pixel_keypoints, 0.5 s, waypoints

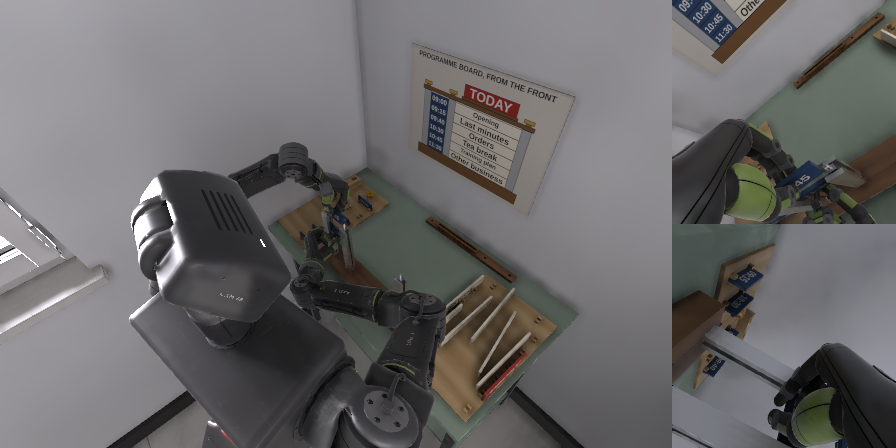R 0 38 1041, 74 -44 50, -67 -49 56, 0, tips 15 37 124, 16 56 126, 6 44 74, -10 40 66, -22 39 60. L -4 -34 967, -1 72 69, -80 41 -44, 2, tips 15 -38 124, 24 -55 125, 7 -54 125, -10 -43 56, -22 -41 51. Base. Camera 939, -12 -67 -73

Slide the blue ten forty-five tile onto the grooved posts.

R467548500502521498496514502t500500500i500500500m500500500r500499500l500500500 L501433503496485508501483504t501489496i499505498m499506497r500501500l501500500 B500500500
